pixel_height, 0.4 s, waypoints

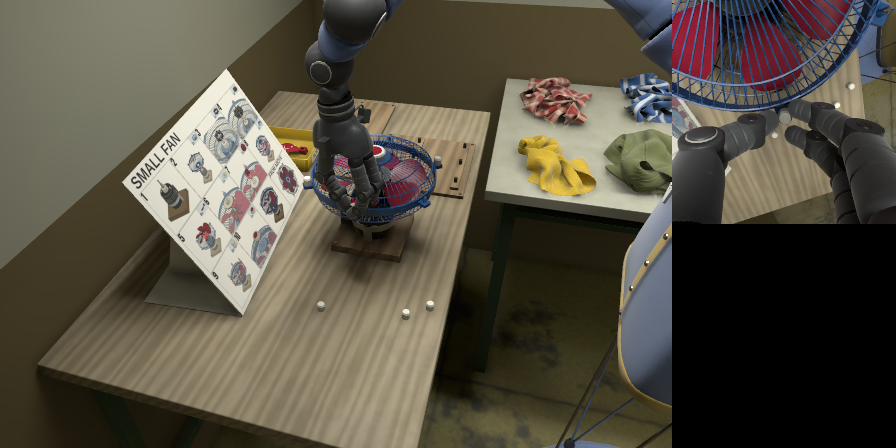R 2 605 821, 10 99 -4, 78 -10 -62, 7, tips 0 -17 176, 15 13 178, -15 12 178. Base. Camera 782, -3 62 78, 100 4 0

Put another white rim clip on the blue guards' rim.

R351202176500500502495t500503499i500496499m500500500 B500500501
